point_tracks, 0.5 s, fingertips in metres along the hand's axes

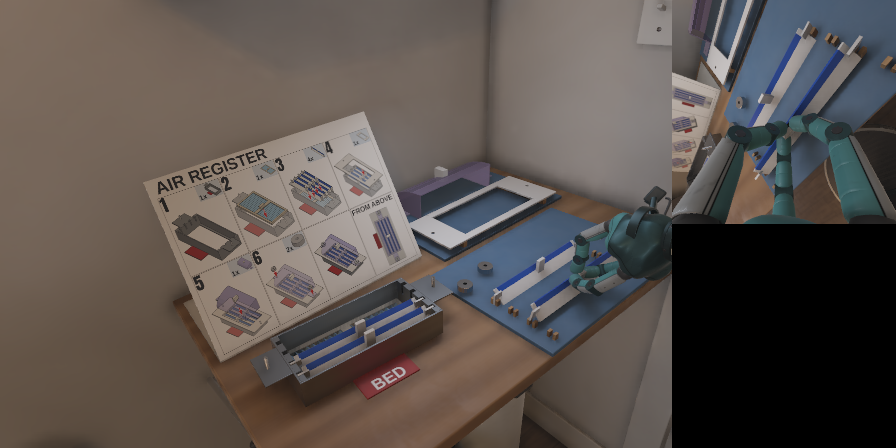R 384 73 735, -29 40 87, 49 84 -22, 7, tips 0 -4 150, 14 8 152, -13 7 152. Base. Camera 525, -12 -86 -49
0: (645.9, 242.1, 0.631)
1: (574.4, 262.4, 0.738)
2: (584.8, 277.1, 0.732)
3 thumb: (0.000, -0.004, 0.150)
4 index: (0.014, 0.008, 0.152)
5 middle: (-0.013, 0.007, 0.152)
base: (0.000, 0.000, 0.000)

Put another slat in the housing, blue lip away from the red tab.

0: (630.2, 203.1, 0.602)
1: (566.1, 247.3, 0.699)
2: (578.6, 253.3, 0.698)
3 thumb: (0.000, 0.005, 0.144)
4 index: (-0.005, -0.003, 0.141)
5 middle: (0.006, -0.003, 0.140)
